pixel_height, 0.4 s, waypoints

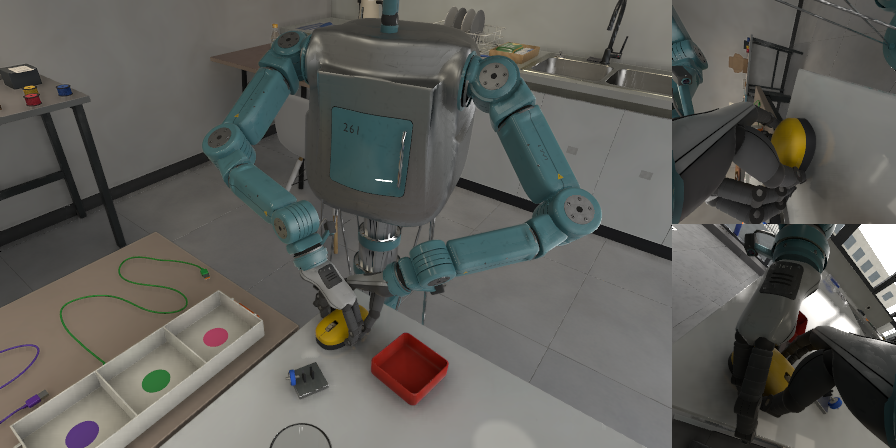R 11 653 614, 1 100 -1, 65 -1 -76, 67, tips 15 6 124, 21 88 125, 4 88 125. L 29 663 628, -43 83 -36, 70 5 -72, 77, tips 14 -11 125, 21 -85 125, 3 -123 122. Base. Camera 682, 1 56 83, 100 -1 0

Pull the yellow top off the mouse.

R338323028500500500477t501534495i500477498m500486498 L345322019500500500485t503472495i500526496m500500500 B500500500
